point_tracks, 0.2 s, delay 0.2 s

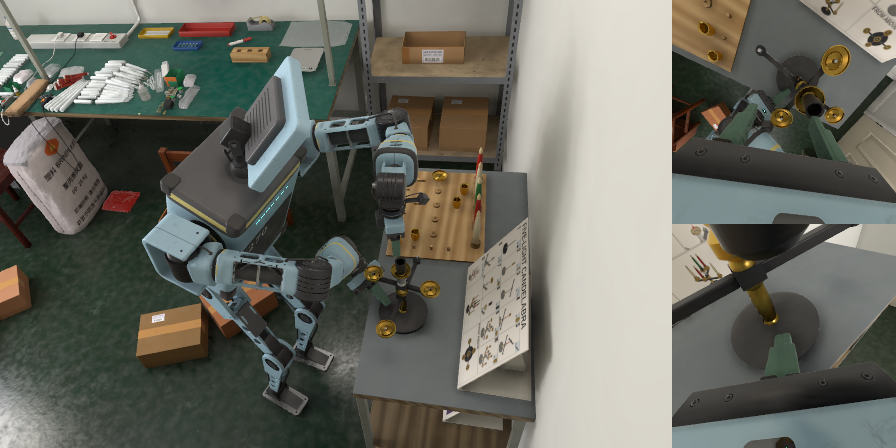R 155 239 1681, 65 76 -7, -72 58 -39, 0. L 161 47 1499, 12 67 73, 4 73 -68, 72. Base. Camera 1445, -12 -67 -73
0: (359.9, 270.7, 1.690)
1: (387.5, 298.5, 1.685)
2: (383.1, 302.6, 1.677)
10: (391.7, 210.0, 1.411)
11: (395.7, 252.9, 1.468)
12: (391.9, 227.5, 1.530)
base: (0.000, 0.000, 0.000)

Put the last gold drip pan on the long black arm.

0: (360.2, 271.1, 1.690)
1: (387.7, 298.9, 1.686)
2: (383.3, 303.0, 1.678)
10: (401.5, 191.3, 1.490)
11: (405.3, 232.7, 1.547)
12: (400.5, 209.3, 1.610)
